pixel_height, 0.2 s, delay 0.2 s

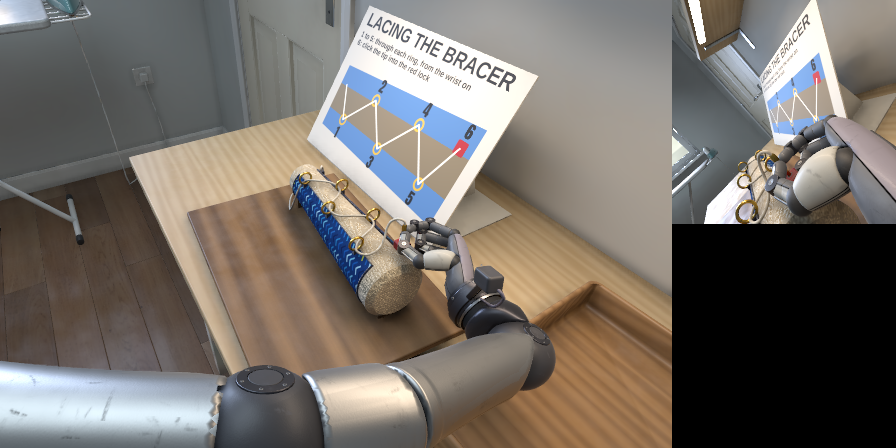R 87 383 450, -88 -4 48, 48 -1 88, 0, tips 15 35 90, 15 48 92, 5 37 56, -9 35 50. Base. Camera 509, 1 63 77, 100 -1 0

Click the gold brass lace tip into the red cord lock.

R399233124500500500501t500509495i501492495m500500498r500501498
